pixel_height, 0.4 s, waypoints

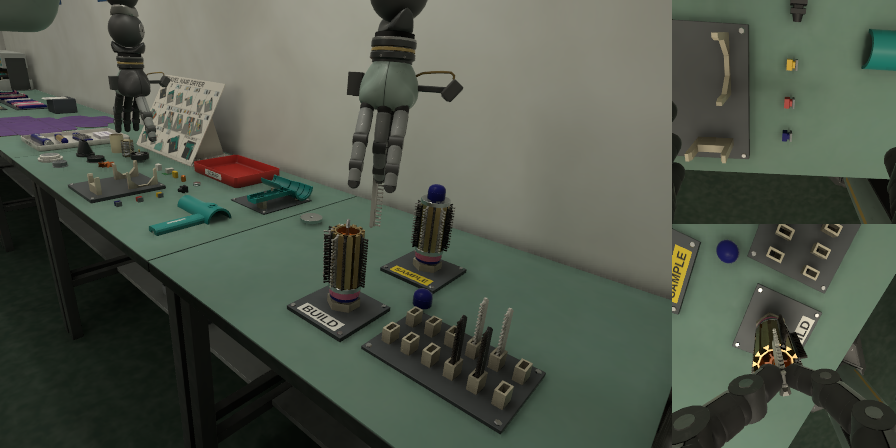R 72 164 611, -3 99 -10, -24 -10 -96, 0, tips 0 -9 145, 23 78 145, 0 7 146, -23 81 144. L -489 221 1118, 0 100 0, 71 0 -70, 126, tips 0 76 145, 23 -74 147, 0 -74 147, -23 -74 147. Base. Camera 404, 2 38 93, 100 -4 0

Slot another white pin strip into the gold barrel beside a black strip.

R372168240500491501501t500507497i500499501m500490495r500496501 L138129182500500500500 B500500500
